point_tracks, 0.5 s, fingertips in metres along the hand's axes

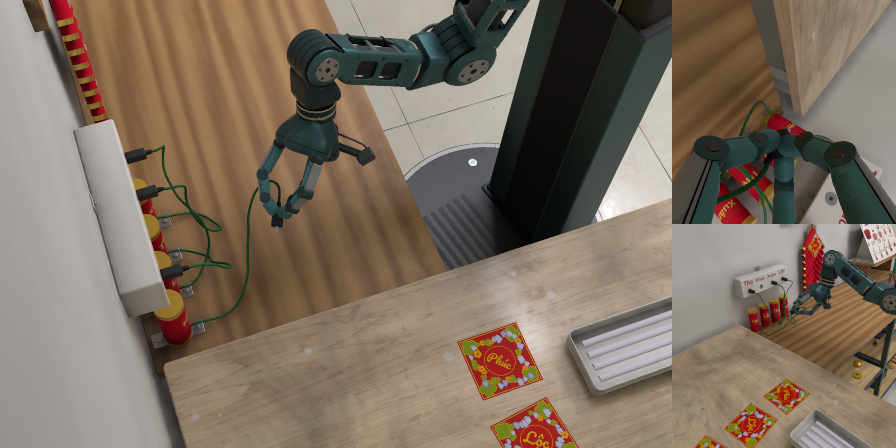R -80 -21 1519, -35 93 15, -42 -1 -91, 3, tips 0 -13 151, 2 1 149, -13 7 151. Base. Camera 1479, 0 -47 -88
0: (309.4, 134.9, 1.501)
1: (285.8, 209.2, 1.529)
2: (278.7, 208.8, 1.508)
3 thumb: (0.000, -0.013, 0.151)
4 index: (0.002, 0.001, 0.149)
5 middle: (-0.013, 0.007, 0.151)
base: (0.000, 0.000, 0.000)

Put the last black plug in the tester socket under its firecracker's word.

0: (310.3, 142.9, 1.445)
1: (266.8, 211.0, 1.473)
2: (250.5, 201.1, 1.452)
3 thumb: (-0.002, 0.013, 0.134)
4 index: (-0.009, -0.005, 0.141)
5 middle: (0.016, -0.017, 0.123)
